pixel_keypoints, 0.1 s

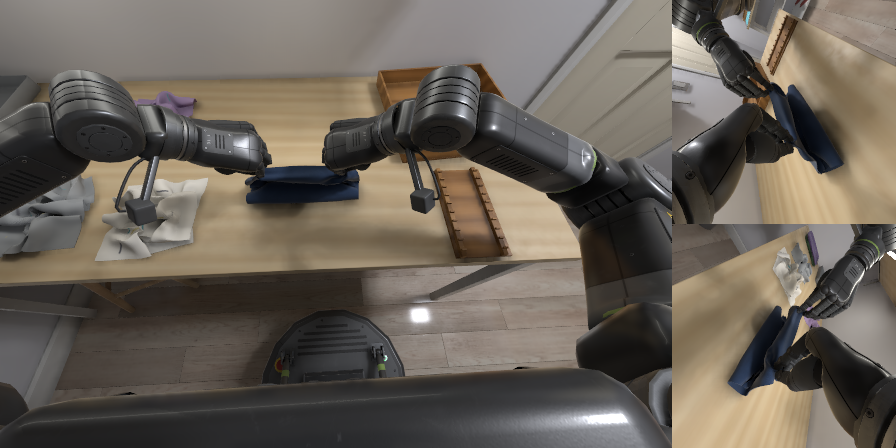R 16 -111 465, -3 0 100, -100 5 -3, 0, tips 14 39 125, 22 51 126, 4 53 127, -13 47 121, -28 49 109. L -157 -104 453, -3 0 100, -100 4 -3, 0, tips 16 -42 125, 22 -56 127, 4 -51 127, -13 -47 122, -28 -49 109. Base. Head -3 54. Camera 476, 1 -44 -90

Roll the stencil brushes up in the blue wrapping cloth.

R513404507513425505503425505t503513496i498491497m501494497r500500500l500501500 L391408506412430504422429504t500487496i499512496m500505497r500499500l500500500 B500500500
